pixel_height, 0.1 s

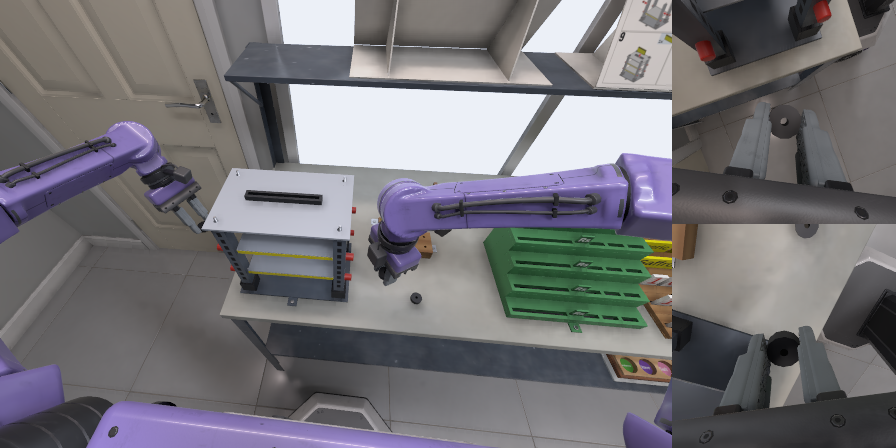R 105 507 271, 0 100 1, 43 1 -90, 27. L -330 507 403, 36 90 -24, -57 0 -82, 25. Base. Head 6 52. Camera 653, 0 78 62, 100 0 0

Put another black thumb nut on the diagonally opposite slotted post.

R384252215500501500490 L200200212499500500490
